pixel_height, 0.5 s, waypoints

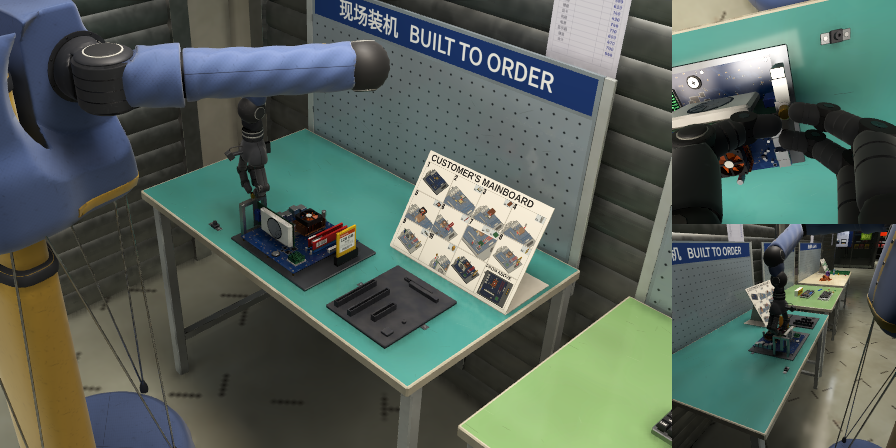R -227 1181 1995, -1 100 1, -47 -1 88, 1, tips 0 -14 159, 15 13 161, -15 6 158. Base. Camera 1309, 0 54 84, 100 -1 0

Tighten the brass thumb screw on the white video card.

R254193127499601501499t500506496i500493497m500501500 B500500500
